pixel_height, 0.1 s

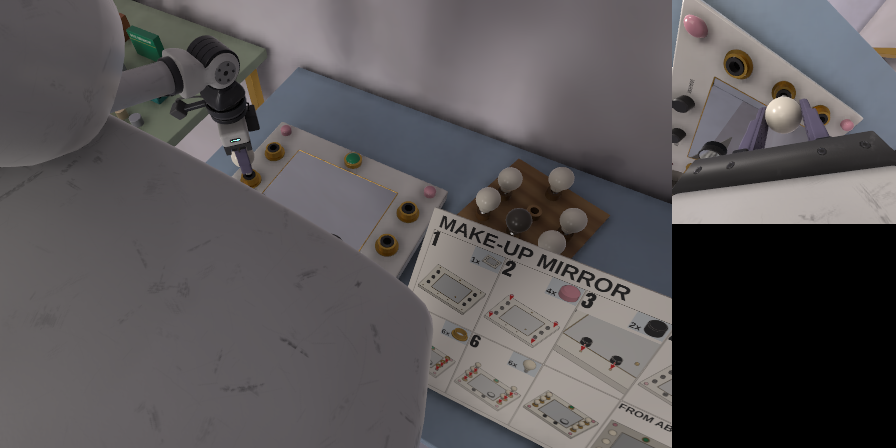R -219 683 613, 0 100 1, -25 -1 97, 43. Base. Camera 787, -5 83 55, 100 6 0

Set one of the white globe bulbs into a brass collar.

R243158101500500500496 B500500500
